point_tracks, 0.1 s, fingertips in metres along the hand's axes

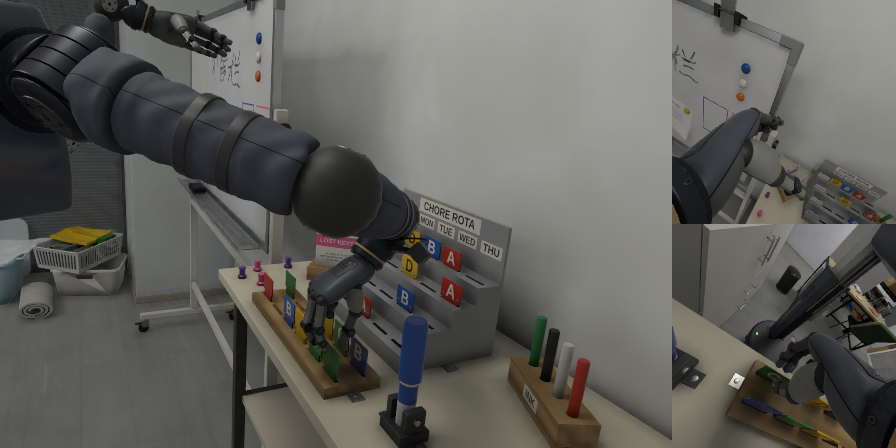R -4 186 813, -7 96 26, -91 5 -42, 18, tips 15 31 124, 24 63 125, 6 63 125, -10 40 66, -21 39 60. L -280 -405 1157, 80 60 -11, -39 36 -85, 96, tips 15 12 123, 21 -106 124, 4 -106 125, -13 -107 122, -28 -104 102. Base. Camera 468, 7 -96 -26
0: (337.5, 269.0, 0.782)
1: (342.9, 338.4, 0.821)
2: (321.4, 341.8, 0.805)
3 thumb: (0.015, 0.031, 0.124)
4 index: (0.024, 0.063, 0.125)
5 middle: (0.006, 0.063, 0.125)
6 ring: (-0.010, 0.040, 0.066)
7 little: (-0.021, 0.039, 0.060)
10: (170.7, 14.8, 1.171)
11: (195.0, 45.6, 1.108)
12: (225.6, 42.5, 1.207)
13 thumb: (0.015, 0.012, 0.123)
14 index: (0.021, -0.106, 0.124)
15 middle: (0.004, -0.106, 0.125)
16 ring: (-0.013, -0.107, 0.122)
17 little: (-0.028, -0.104, 0.102)
base: (0.000, 0.000, 0.000)

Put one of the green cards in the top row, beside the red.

0: (335.9, 278.5, 0.784)
1: (341.2, 347.1, 0.823)
2: (320.1, 350.8, 0.807)
4 index: (0.024, 0.064, 0.125)
5 middle: (0.006, 0.064, 0.126)
6 ring: (-0.010, 0.041, 0.066)
10: (170.8, 14.8, 1.171)
11: (195.2, 45.6, 1.108)
12: (225.8, 42.5, 1.207)
